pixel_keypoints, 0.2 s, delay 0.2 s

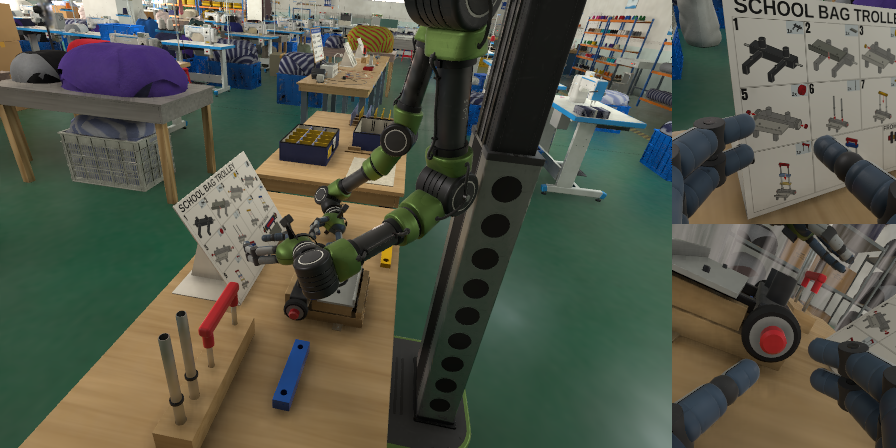R -40 48 1193, -29 43 -85, -77 -64 -6, 33, tips 0 -25 145, 12 25 147, -12 25 147. L -182 46 904, -82 -9 56, 55 -40 74, 40, tips 0 29 145, 12 -28 146, -12 -28 147. Base. Camera 685, 7 -87 -49

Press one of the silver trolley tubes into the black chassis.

R501463521488496538477473538t500500500i500500500m500500500 L463537499433519501413537495t500500500i500500500m500500500
